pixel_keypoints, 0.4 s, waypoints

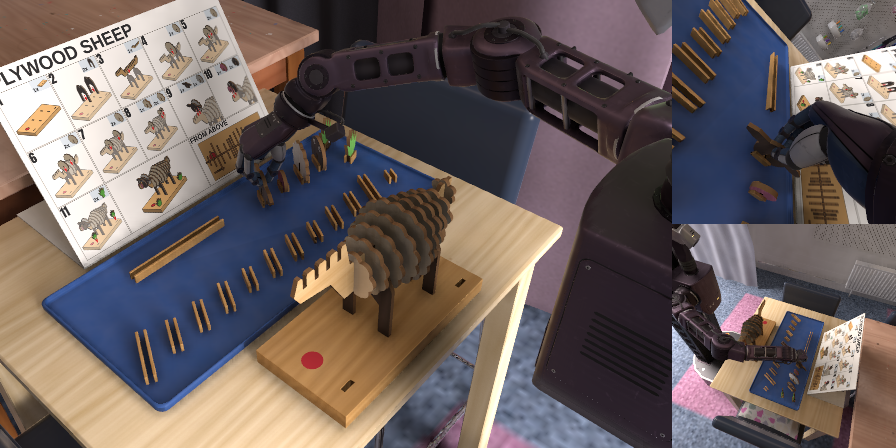R -115 -74 1093, -6 64 76, -93 23 -27, 2, tips 13 33 104, 18 48 103, 3 47 102, -8 34 55, -18 33 50. Base. Camera 712, 0 -76 -65

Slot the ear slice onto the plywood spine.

R446325336450423352439429350t501508497i500496498m500496498r500500500l500500500 B500500500
